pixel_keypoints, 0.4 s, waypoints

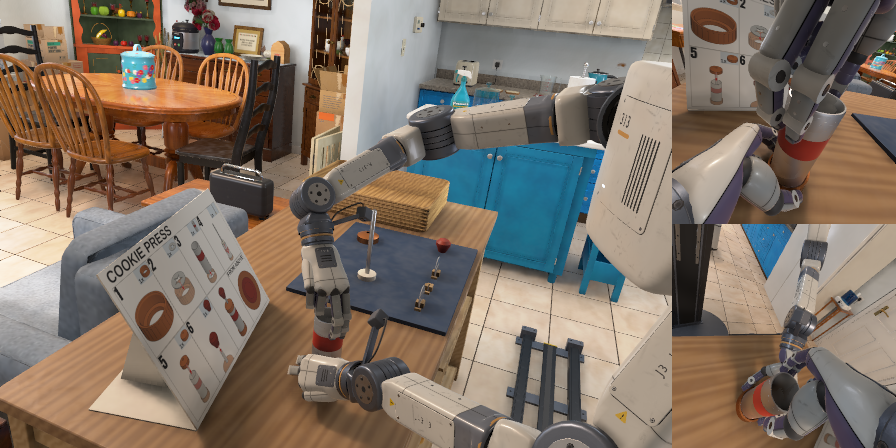R -11 174 949, -9 92 38, 34 39 -86, 66, tips 16 6 125, 24 87 126, 6 87 126, -10 41 58, -22 40 53. L -21 280 987, 5 34 94, 99 14 -10, 58, tips 15 -11 124, 24 -84 125, 6 -84 125, -11 -43 56, -22 -42 51. Base. Camera 656, 8 -92 -38

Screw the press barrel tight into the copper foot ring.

R497553498470632472515650527t499501500i500502500m500500500r500499505l500499505 L483712500504723501472715499t503467494i499517498m500515497r500500500l500500500 B500500500
